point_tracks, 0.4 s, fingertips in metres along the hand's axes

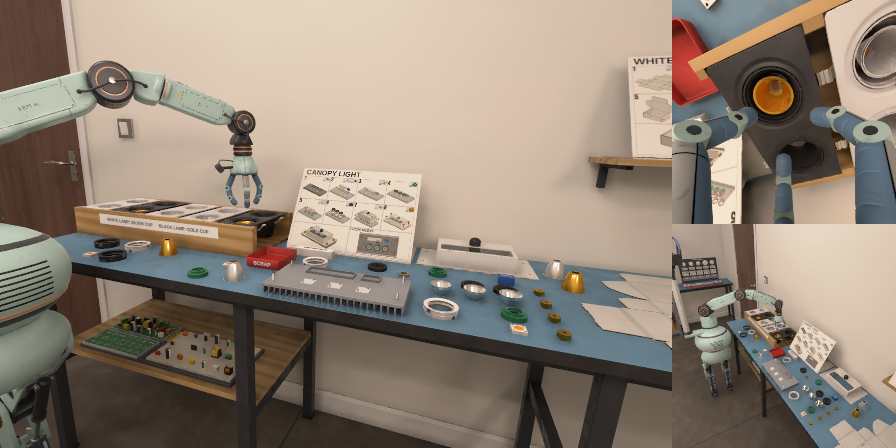R -300 -75 1163, 0 97 23, -34 -22 91, 61, tips 0 -39 147, 33 19 147, -34 19 147. Base. Camera 1150, 3 -97 -22
0: (242.6, 163.9, 1.135)
1: (246.1, 202.4, 1.126)
2: (243.6, 198.5, 1.200)
3 thumb: (0.000, -0.039, 0.147)
4 index: (0.033, 0.019, 0.147)
5 middle: (-0.034, 0.019, 0.147)
base: (0.000, 0.000, 0.000)

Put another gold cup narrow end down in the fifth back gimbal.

0: (242.8, 163.3, 1.135)
1: (246.5, 201.8, 1.126)
2: (243.6, 197.9, 1.200)
4 index: (0.034, 0.020, 0.147)
base: (-0.002, 0.000, 0.000)
